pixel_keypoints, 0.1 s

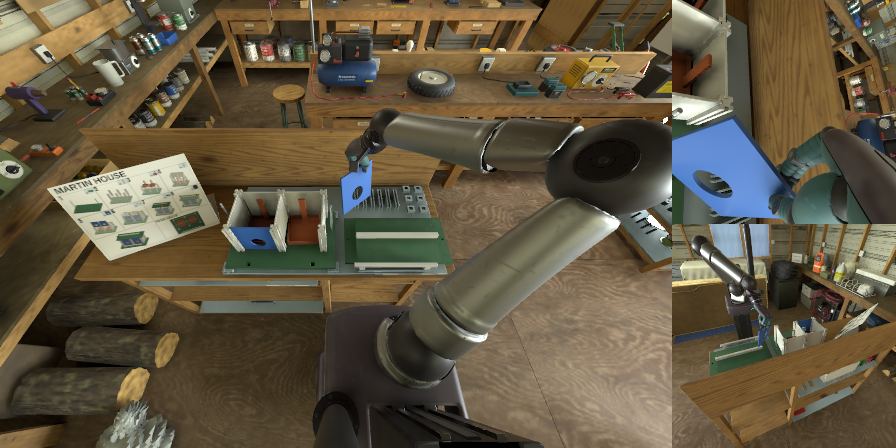R 85 -181 730, 31 38 87, -72 -50 48, 0, tips 15 38 124, 23 54 125, 9 53 125, -9 41 58, -19 36 59. Base. Head 0 56. Camera 809, 0 -56 -83

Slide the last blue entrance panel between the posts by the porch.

R495381445511422449510420444t503526487i497487494m496486493r500499500l501500500 B500500500
